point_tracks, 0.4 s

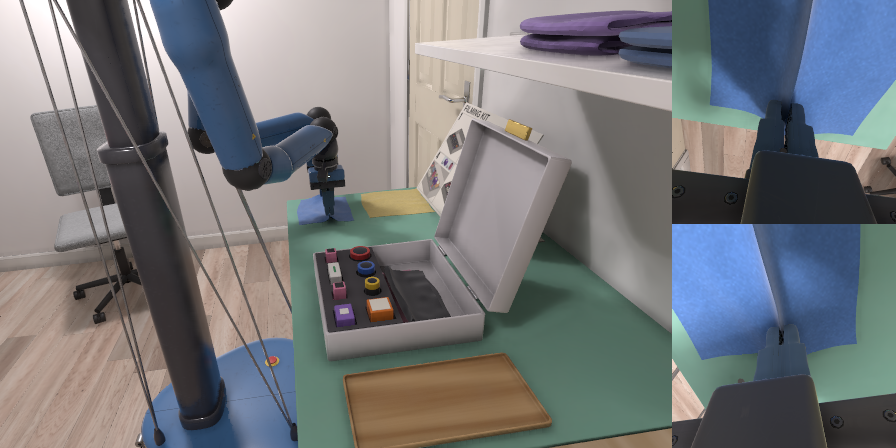R -19 -40 1229, 7 90 43, 99 -11 8, 2. L -36 -102 1360, 7 90 43, -99 11 -8, 7. Base. Camera 517, -6 -90 -43
0: (325.0, 168.3, 1.178)
1: (324.4, 209.2, 1.228)
2: (332.1, 208.3, 1.230)
10: (320.4, 153.4, 1.308)
11: (319.3, 190.9, 1.359)
12: (327.7, 190.1, 1.361)
base: (0.000, 0.000, 0.000)

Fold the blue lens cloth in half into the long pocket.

0: (326.0, 152.2, 1.154)
1: (327.2, 194.4, 1.205)
2: (334.3, 193.4, 1.206)
10: (320.9, 138.6, 1.284)
11: (322.1, 177.3, 1.334)
12: (328.5, 176.5, 1.335)
